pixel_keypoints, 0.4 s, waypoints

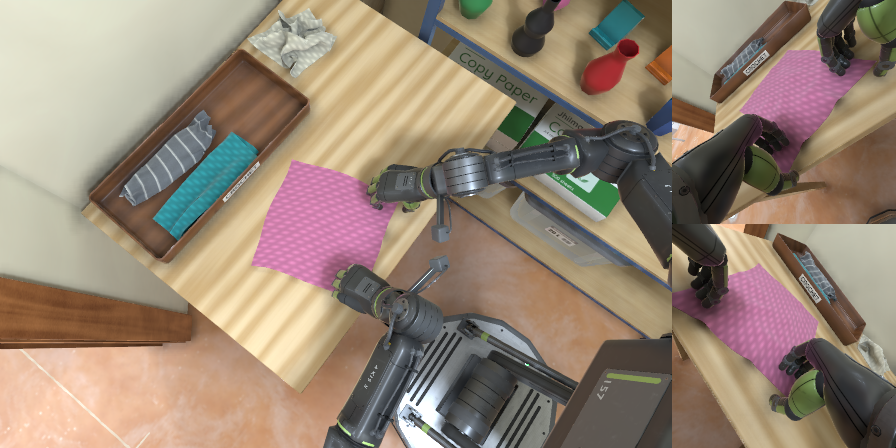R 119 -37 958, 5 27 96, -97 -21 11, 39, tips 15 20 124, 21 74 125, 4 74 125, -13 74 121, -27 76 109. L 57 130 914, 4 30 95, 79 58 -21, 39, tips 15 -20 125, 22 -74 125, 4 -74 125, -13 -74 122, -28 -76 110. Base. Camera 933, 1 -25 -97

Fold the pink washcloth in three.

R583512475587542477561526479t500500500i500500500m500500500r500500500l500500500 L522633483529658485512627485t500500500i499501500r500500500l500500500 B500500500
